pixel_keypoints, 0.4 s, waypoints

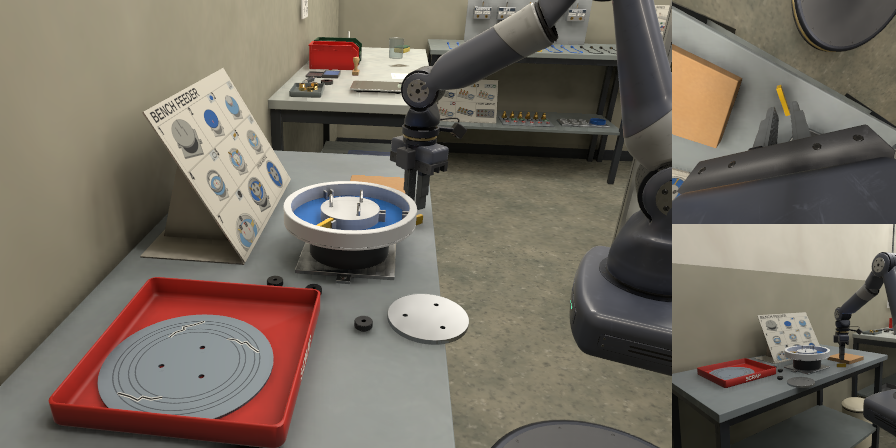R 158 -47 1104, -1 91 42, 61 34 -72, 20. Camera 479, 1 -91 -42

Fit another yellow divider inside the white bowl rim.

R580407516569486515583495516
